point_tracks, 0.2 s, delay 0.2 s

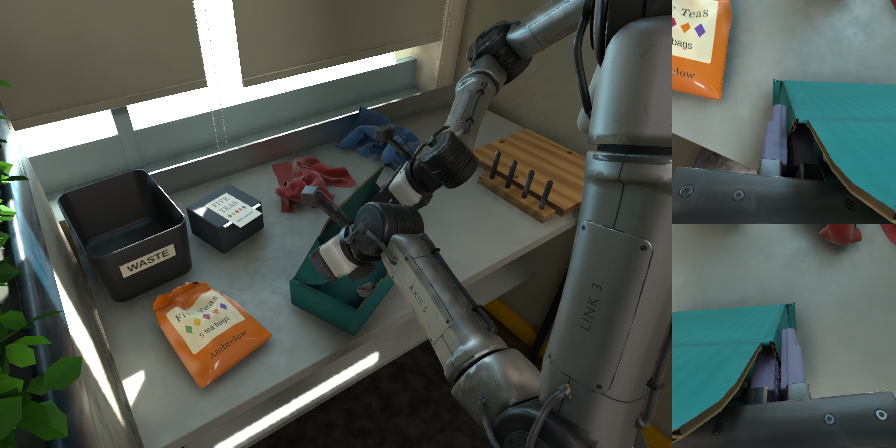R 86 -46 904, -59 35 73, 46 -59 66, 2. L -23 61 775, -55 31 78, 64 -45 63, 2. Camera 683, 1 -77 -64
0: (424.7, 172.6, 0.817)
1: (377.1, 202.4, 0.897)
2: (381.6, 196.1, 0.912)
10: (364.4, 239.5, 0.682)
11: (325.5, 256.7, 0.782)
12: (316.8, 263.3, 0.768)

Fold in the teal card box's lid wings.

0: (418.9, 179.0, 0.805)
1: (372.7, 204.0, 0.893)
2: (379.2, 200.3, 0.905)
10: (370.9, 233.2, 0.695)
11: (325.9, 253.3, 0.787)
12: (321.0, 261.5, 0.774)
